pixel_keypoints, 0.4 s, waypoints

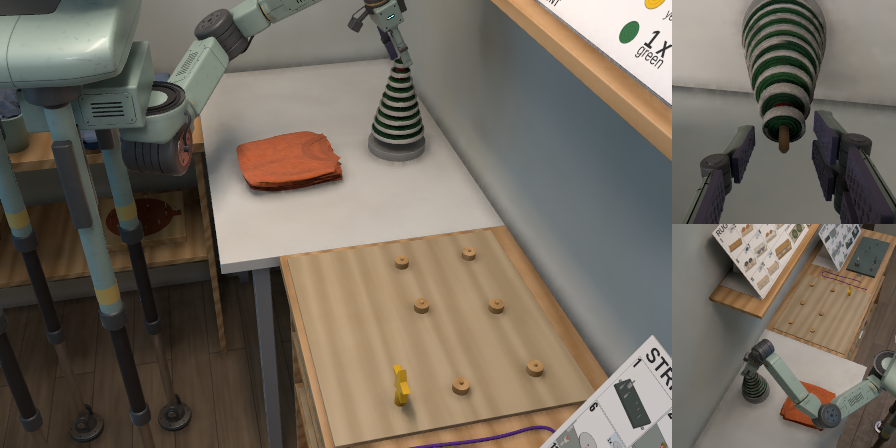R 152 -394 1653, 39 65 65, -32 -57 76, 48. Base. Camera 1728, 0 -80 -60

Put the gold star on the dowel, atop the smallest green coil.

R542179497566252498555237495 B500500500
